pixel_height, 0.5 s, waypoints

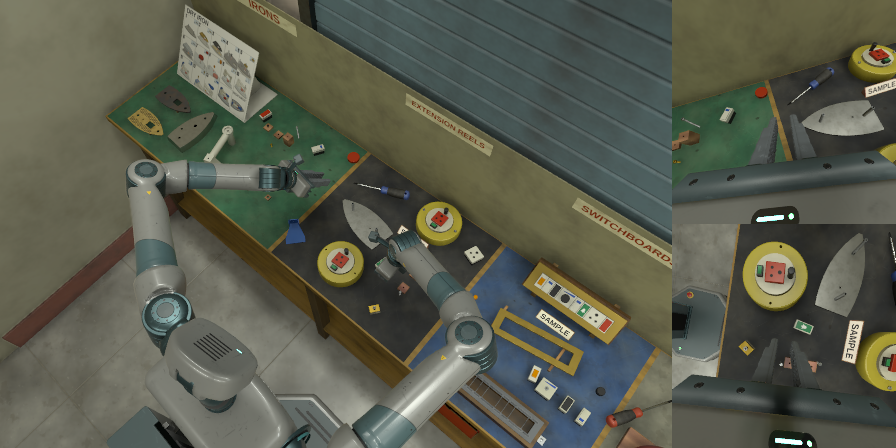R 60 1549 676, -17 97 15, 65 -1 76, 24. L -132 1525 1002, 56 71 43, 61 0 -79, 24. Camera 1657, -5 88 48, 100 6 0

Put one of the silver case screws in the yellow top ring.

R402285077486451477500 L322178132
